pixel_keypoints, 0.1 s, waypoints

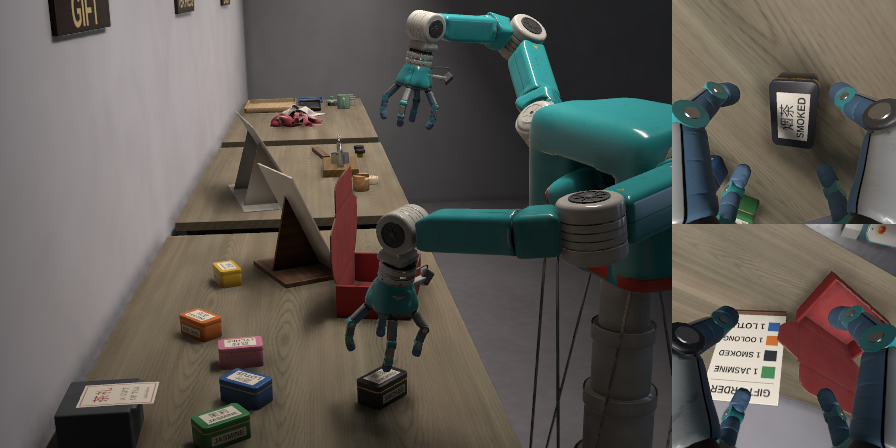R 163 -242 2050, -18 95 26, -32 19 -93, 95, tips 0 -54 123, 54 0 124, 0 54 124, -54 0 124. L 79 203 1464, -13 91 38, 99 10 9, 94, tips 0 54 123, 53 0 124, 0 -53 124, -53 0 124. Base. Camera 665, -3 -97 -26

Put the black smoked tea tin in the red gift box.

R580266500575340501563346498t500500500i500500500m500500500r500500500 L558598501581698501511688500t500500500i500500500m500500500r500500500
